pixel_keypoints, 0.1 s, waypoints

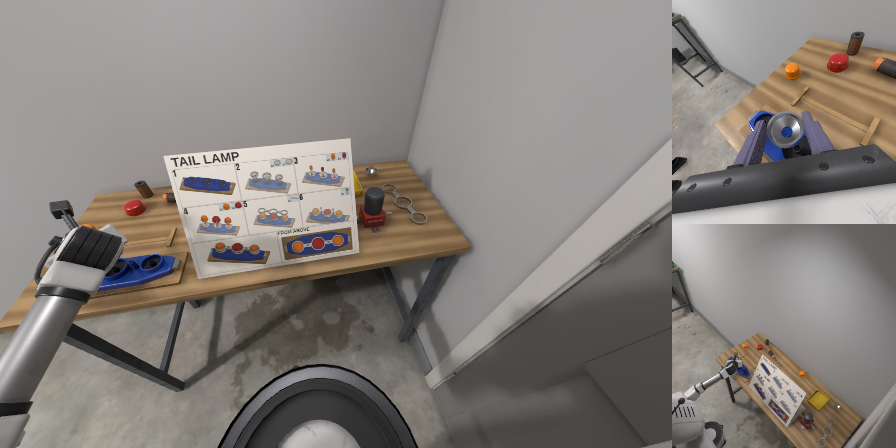R -553 60 542, -72 8 69, 51 -61 61, 49. Base. Camera 539, 0 -70 -71

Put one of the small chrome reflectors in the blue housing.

R259545519241559520271531512 B500500500
